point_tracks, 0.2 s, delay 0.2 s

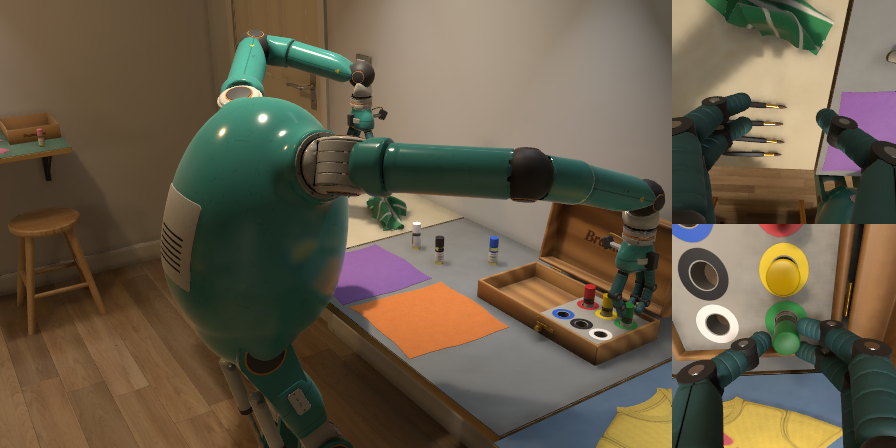R 590 168 1467, 2 93 37, 86 -21 47, 20, tips 0 -20 146, 12 19 147, -12 16 146. L 72 -180 2022, 2 92 38, 51 32 -80, 56, tips 0 37 145, 12 -36 146, -12 -36 146. Base. Camera 796, -2 -93 -37
0: (635.3, 251.8, 1.422)
1: (620.8, 308.8, 1.458)
2: (634.2, 303.5, 1.476)
3: (0.000, -0.020, 0.146)
4: (0.012, 0.019, 0.147)
5: (-0.012, 0.016, 0.146)
10: (360.7, 116.0, 1.976)
11: (368.4, 161.8, 1.992)
12: (353.9, 155.0, 2.052)
13: (0.000, 0.037, 0.145)
14: (0.012, -0.036, 0.146)
15: (-0.012, -0.036, 0.146)
base: (0.000, 0.000, 0.000)

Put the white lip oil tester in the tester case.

0: (635.3, 251.8, 1.422)
1: (619.4, 309.3, 1.456)
2: (635.6, 303.0, 1.478)
3: (0.000, -0.024, 0.146)
4: (0.012, 0.022, 0.147)
5: (-0.012, 0.022, 0.147)
10: (360.7, 116.0, 1.976)
11: (368.4, 161.8, 1.992)
12: (353.9, 155.1, 2.052)
13: (0.000, 0.036, 0.145)
